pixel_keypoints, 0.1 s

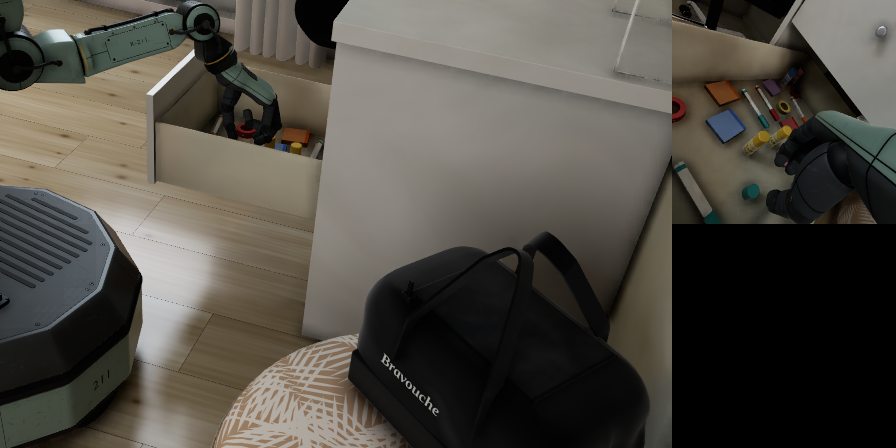R -184 -182 1723, -18 86 48, 96 5 26, 32, tips 20 31 149, 31 82 150, 8 82 150, -13 49 80. Camera 1271, 11 -81 -58

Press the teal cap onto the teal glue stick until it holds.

R412298507391377506419380507t500499500i500500501m500500500r500500500
